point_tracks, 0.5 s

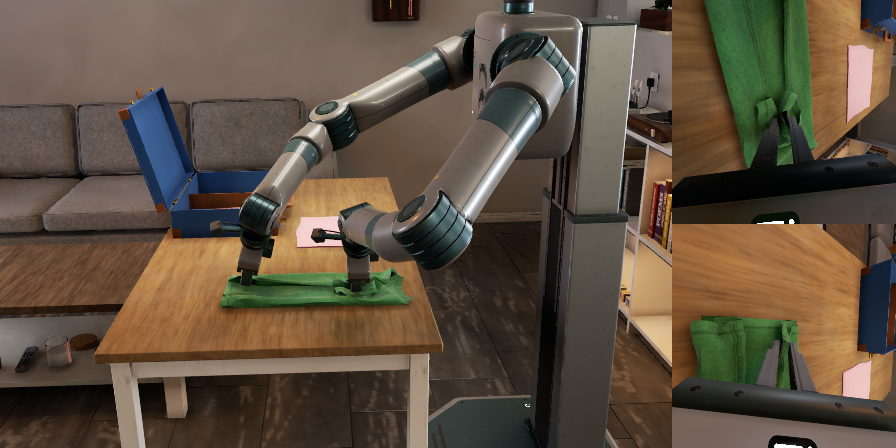R -211 125 1762, -19 56 80, 12 -80 59, 16. L 47 133 1705, 0 52 85, -3 -85 52, 18. Base. Camera 701, -2 -95 -32
0: (251.3, 248.7, 1.665)
1: (244.7, 282.1, 1.751)
2: (247.5, 269.3, 1.772)
10: (356.4, 255.5, 1.603)
11: (354.9, 273.4, 1.715)
12: (355.7, 288.2, 1.695)
base: (0.000, 0.000, 0.000)

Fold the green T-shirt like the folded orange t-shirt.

0: (252.4, 241.2, 1.641)
1: (245.4, 276.0, 1.725)
2: (248.5, 262.0, 1.748)
10: (356.9, 247.3, 1.571)
11: (355.3, 265.8, 1.684)
12: (356.1, 281.4, 1.663)
